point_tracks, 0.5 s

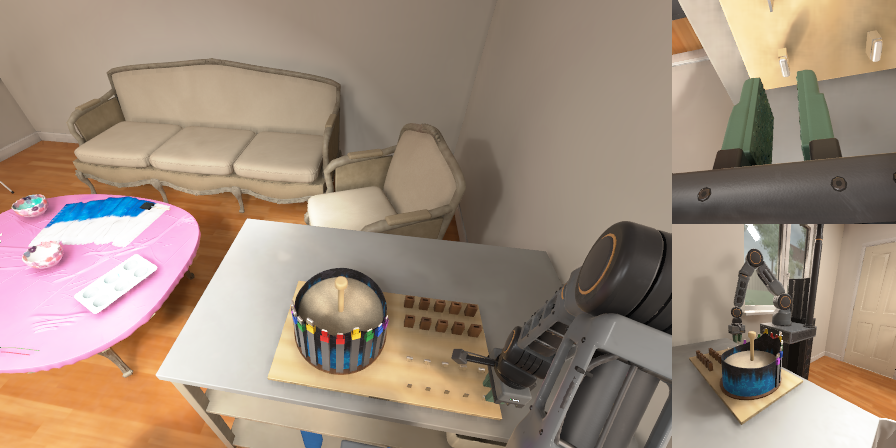R 356 375 693, 0 74 67, 18 -66 73, 20. Base. Camera 1574, 0 -75 -66
0: (514.3, 366.8, 0.613)
1: (495.3, 399.7, 0.678)
2: (491.8, 380.8, 0.708)
base: (0.000, 0.000, 0.000)

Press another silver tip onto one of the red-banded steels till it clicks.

0: (510.8, 370.2, 0.624)
1: (492.6, 402.1, 0.690)
2: (489.2, 383.4, 0.719)
